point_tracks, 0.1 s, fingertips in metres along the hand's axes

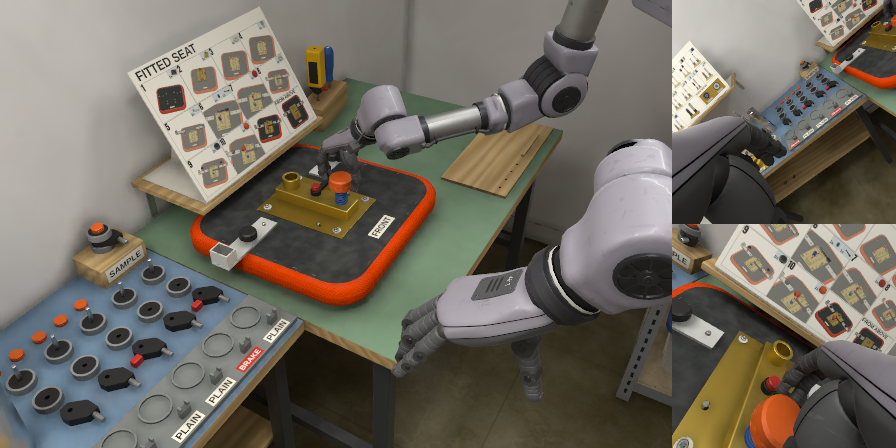R 10 -94 1334, 5 78 62, -75 -38 54, 59, tips 15 10 124, 24 84 125, 5 84 126, -11 40 66, -27 38 60. L 133 138 607, -1 83 56, 87 28 -40, 96, tips 15 12 123, 26 -105 124, 5 -106 125, -16 -106 122, -40 -102 103. Base. Camera 893, -3 -79 -62
0: (337.1, 129.6, 1.259)
1: (353.9, 185.4, 1.312)
2: (325.8, 172.8, 1.355)
3 thumb: (0.015, 0.010, 0.124)
4 index: (0.024, 0.084, 0.125)
5 middle: (0.005, 0.084, 0.126)
6 ring: (-0.011, 0.040, 0.066)
7 little: (-0.027, 0.038, 0.060)
10: (490.9, 267.8, 0.540)
11: (532.1, 388.5, 0.584)
12: (417.0, 344.2, 0.630)
13 thumb: (0.015, 0.012, 0.123)
14 index: (0.026, -0.105, 0.124)
15 middle: (0.005, -0.106, 0.125)
16 ring: (-0.016, -0.106, 0.122)
17 little: (-0.040, -0.102, 0.103)
base: (0.000, 0.000, 0.000)

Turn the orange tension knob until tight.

0: (337.7, 128.9, 1.260)
1: (357.9, 179.9, 1.326)
2: (321.5, 176.7, 1.341)
3 thumb: (0.016, 0.009, 0.124)
10: (490.6, 267.6, 0.540)
11: (531.8, 388.4, 0.584)
12: (416.8, 344.1, 0.630)
